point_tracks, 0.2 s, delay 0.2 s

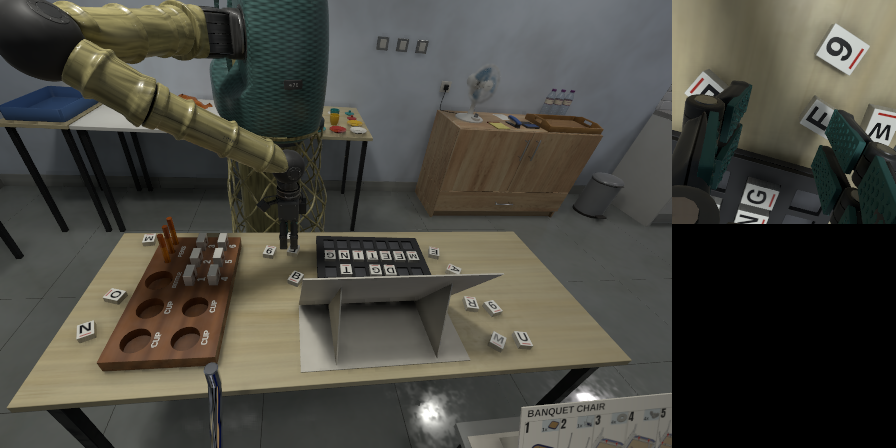R -141 38 936, -8 80 59, -10 -60 80, 58. Base. Camera 705, 9 -80 -59
0: (287.7, 202.2, 0.865)
1: (287.8, 244.3, 0.905)
2: (288.3, 227.9, 0.967)
base: (0.000, 0.000, 0.000)

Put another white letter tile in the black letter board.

0: (244.9, 193.4, 0.834)
1: (246.9, 237.4, 0.874)
2: (249.7, 220.9, 0.936)
